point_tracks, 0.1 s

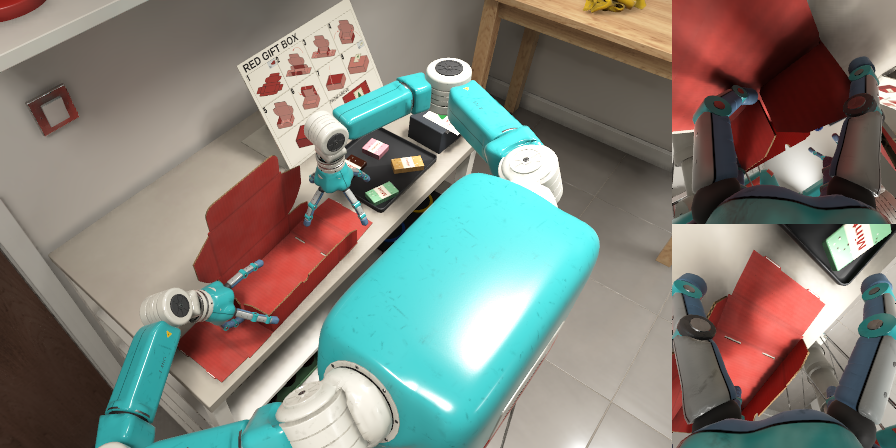R 5 -49 1249, 11 61 78, 65 55 -52, 126, tips 0 -90 112, 90 0 112, 0 90 112, -90 0 112. L -187 158 1148, 52 3 85, -77 -41 49, 126, tips 0 83 118, 45 0 123, 0 -85 116, -84 0 117. Base. Camera 1901, -2 -64 -76
0: (330.8, 165.0, 1.155)
1: (316.6, 185.1, 1.287)
2: (358.7, 219.0, 1.211)
3: (0.000, -0.090, 0.112)
4: (0.090, 0.000, 0.112)
5: (0.000, 0.090, 0.112)
6: (-0.090, 0.000, 0.112)
10: (204.1, 304.0, 1.045)
11: (222.4, 282.4, 1.183)
12: (270.6, 315.9, 1.112)
13: (0.000, 0.083, 0.118)
14: (0.045, 0.000, 0.123)
15: (0.000, -0.085, 0.116)
16: (-0.084, 0.000, 0.117)
base: (0.000, 0.000, 0.000)

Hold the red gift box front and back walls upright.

0: (336.4, 153.6, 1.184)
1: (317.4, 175.3, 1.312)
2: (365.2, 203.9, 1.248)
6: (-0.089, 0.000, 0.112)
10: (204.5, 304.9, 1.050)
11: (223.3, 283.7, 1.188)
12: (271.1, 316.6, 1.115)
13: (0.000, 0.081, 0.119)
14: (0.063, 0.000, 0.121)
15: (0.000, -0.078, 0.120)
